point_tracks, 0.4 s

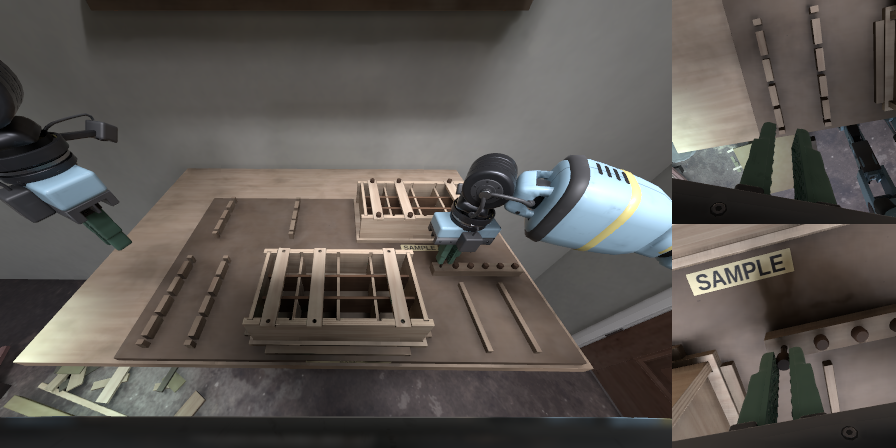R 250 77 511, 0 71 71, 100 1 -1, 11. L -343 22 347, 0 71 70, 91 30 -30, 16. Base. Head 0 45. Camera 1368, 0 -71 -71
0: (466.1, 218.9, 0.427)
1: (437.6, 256.6, 0.512)
2: (451.3, 256.7, 0.511)
10: (42.8, 169.1, 0.263)
11: (120.8, 240.9, 0.342)
12: (106.5, 233.5, 0.352)
base: (0.000, 0.000, 0.000)
head: (0.001, 0.784)

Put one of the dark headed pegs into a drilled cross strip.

0: (471.5, 191.1, 0.379)
1: (441.9, 237.9, 0.464)
2: (451.6, 238.0, 0.464)
10: (42.4, 169.0, 0.262)
11: (120.6, 240.9, 0.342)
12: (106.3, 233.5, 0.352)
head: (0.004, 0.782)
